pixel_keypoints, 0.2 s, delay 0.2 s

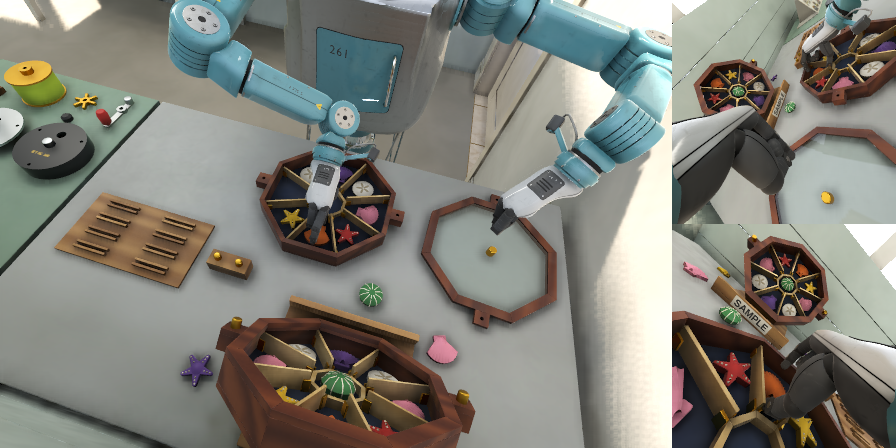R -37 11 697, -16 79 60, -24 56 -80, 35, tips 15 11 124, 15 79 125, 6 44 65. L 298 3 615, -7 54 84, 87 -38 32, 0, tips 21 -44 81, 17 -47 124, 6 -44 74. Base. Camera 629, 7 -54 -84

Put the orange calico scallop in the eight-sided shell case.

R490432505484499495478518500t501502500i500500500m500499500 L697438500t500500500i500499501m500500500 B500500500
